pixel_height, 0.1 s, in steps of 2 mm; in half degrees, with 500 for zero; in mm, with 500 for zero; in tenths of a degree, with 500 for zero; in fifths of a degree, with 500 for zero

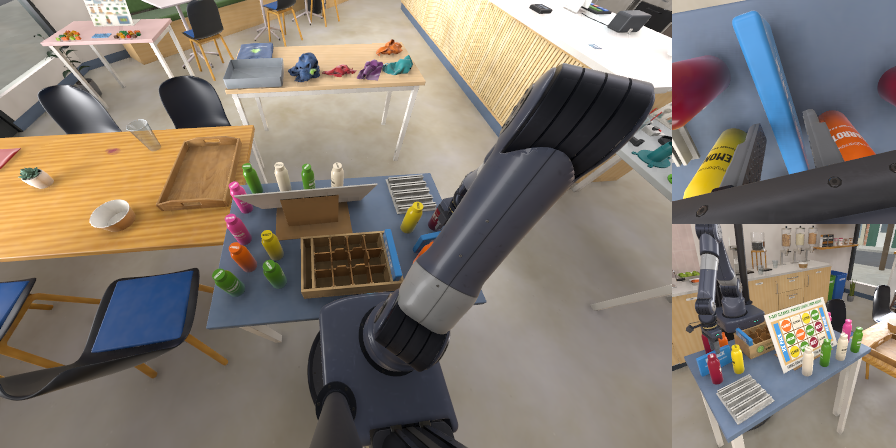R 359 650 384, 0 100 -1, 23 -1 -97, 39. Base. Head -6 57. Camera 1602, 0 84 54, 100 0 0

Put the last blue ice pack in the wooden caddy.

R442233468500500500500 B500500500 E500500
